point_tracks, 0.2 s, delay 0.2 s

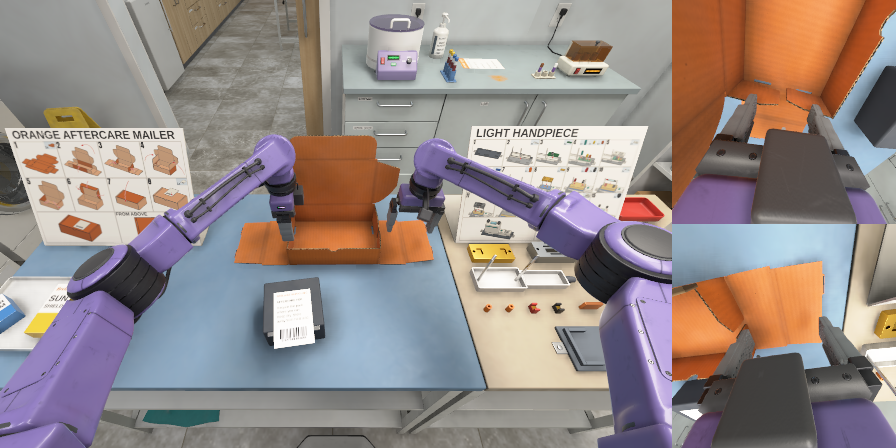R 189 5 747, -5 66 75, 100 3 4, 94. L -120 -1 740, 1 66 75, 6 75 -66, 74. Base. Head 0 49. Camera 631, 0 -66 -75
0: (421.8, 190.1, 0.657)
1: (386.7, 224.1, 0.744)
2: (430.7, 225.6, 0.749)
10: (280.8, 187.2, 0.649)
11: (286.8, 237.3, 0.709)
12: (288.7, 209.5, 0.770)
base: (0.000, 0.000, 0.000)
head: (0.001, 0.849)

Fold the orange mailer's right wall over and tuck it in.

0: (431.2, 202.9, 0.690)
1: (394.7, 233.4, 0.775)
2: (436.2, 236.0, 0.784)
10: (281.7, 191.7, 0.661)
11: (287.2, 240.9, 0.719)
12: (289.0, 213.0, 0.782)
base: (0.000, 0.000, -0.001)
